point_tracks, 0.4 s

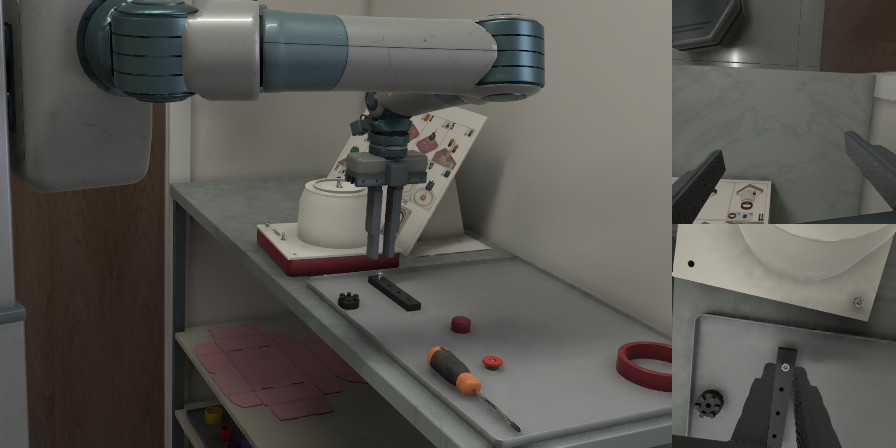R 75 44 1581, -6 96 28, 91 -7 42, 19. L -204 -300 1989, -5 96 28, -59 -26 76, 128. Base. Camera 554, 5 -96 -28
0: (384.8, 180.0, 1.547)
1: (369.3, 249.9, 1.573)
2: (389.7, 248.1, 1.590)
10: (240.5, 23.8, 1.956)
11: (221.6, 76.6, 2.046)
12: (257.4, 86.5, 1.933)
base: (0.000, 0.000, 0.000)

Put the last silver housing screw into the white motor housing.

0: (385.0, 184.7, 1.549)
1: (369.9, 254.6, 1.575)
2: (390.3, 252.5, 1.591)
10: (240.2, 23.8, 1.956)
11: (221.3, 76.6, 2.046)
12: (257.1, 86.5, 1.933)
